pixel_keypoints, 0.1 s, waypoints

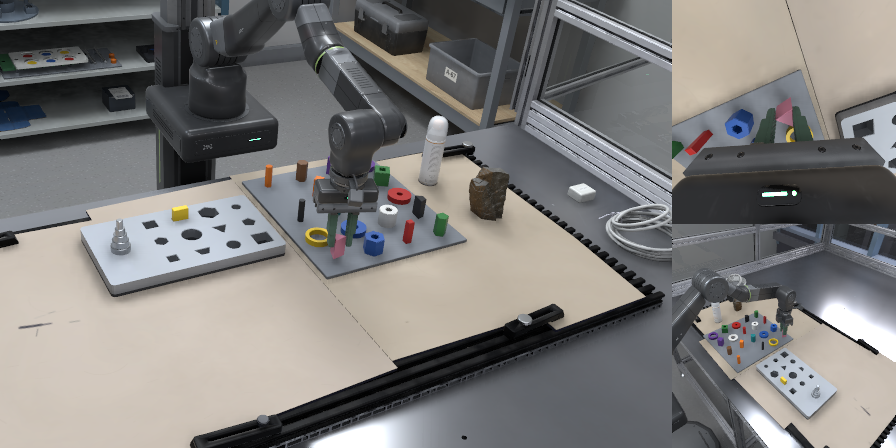R 7 29 1521, -11 83 54, -97 3 -24, 23. Base. Camera 1732, 10 -84 -54

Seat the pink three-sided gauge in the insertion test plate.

R478413495478496492467495499 B500500500
